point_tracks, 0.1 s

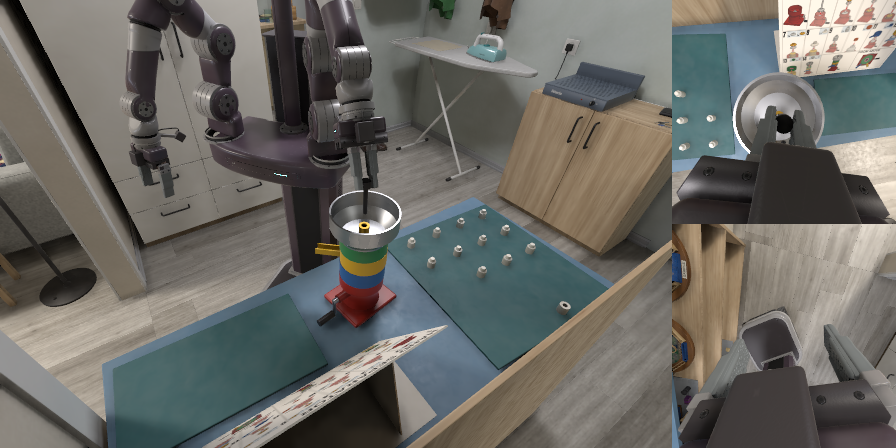R -508 -107 964, -7 83 55, -81 -37 45, 94. L 60 -82 678, 14 98 17, -97 17 -18, 20. Base. Camera 740, -1 -77 -64
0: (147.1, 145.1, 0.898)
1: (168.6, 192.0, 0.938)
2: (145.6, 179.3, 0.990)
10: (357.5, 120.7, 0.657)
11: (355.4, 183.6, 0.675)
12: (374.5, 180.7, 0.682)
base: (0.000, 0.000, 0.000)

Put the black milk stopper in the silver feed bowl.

10: (358.1, 125.2, 0.659)
11: (357.7, 187.4, 0.681)
12: (372.4, 185.1, 0.686)
base: (0.000, 0.000, -0.001)
